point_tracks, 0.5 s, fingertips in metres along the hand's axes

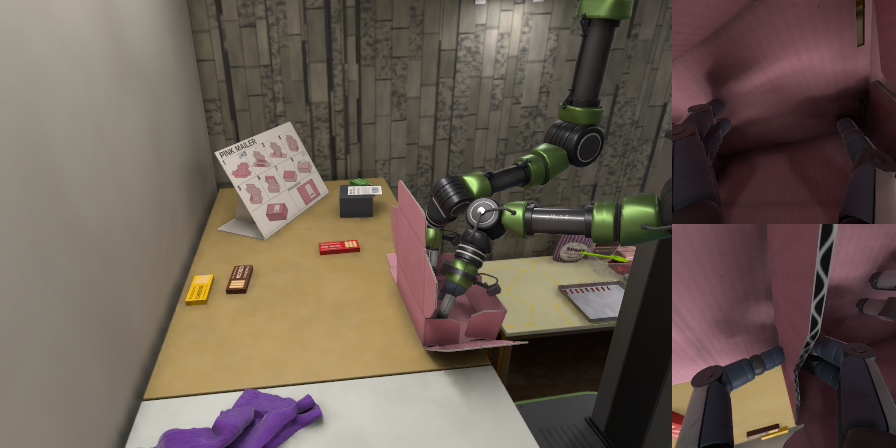R 204 135 1143, -22 96 19, 16 23 -96, 0, tips 0 -6 127, 12 8 131, -12 8 130. L 232 199 1009, -24 80 55, -41 43 -81, 122, tips 0 70 145, 12 -70 145, -12 -67 147. Base. Camera 643, -4 -90 -43
0: (428.5, 231.0, 1.120)
1: (414.9, 275.1, 1.153)
2: (417.5, 277.8, 1.133)
3 thumb: (0.000, -0.006, 0.127)
4 index: (0.012, 0.008, 0.131)
5 middle: (-0.012, 0.008, 0.130)
10: (460.4, 272.7, 0.943)
11: (431.9, 332.7, 0.951)
12: (446.1, 295.0, 1.066)
13 thumb: (0.000, 0.070, 0.145)
14 index: (0.012, -0.070, 0.145)
15 middle: (-0.012, -0.067, 0.147)
base: (0.000, 0.000, 0.000)

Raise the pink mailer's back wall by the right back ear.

0: (427.7, 232.7, 1.122)
1: (414.6, 276.7, 1.155)
2: (417.2, 279.5, 1.135)
3 thumb: (0.000, -0.001, 0.126)
4 index: (0.012, -0.003, 0.121)
5 middle: (-0.012, 0.001, 0.126)
10: (461.7, 267.1, 0.938)
11: (433.7, 327.4, 0.945)
12: (446.5, 291.4, 1.058)
13 thumb: (0.000, 0.068, 0.146)
14 index: (0.012, -0.067, 0.147)
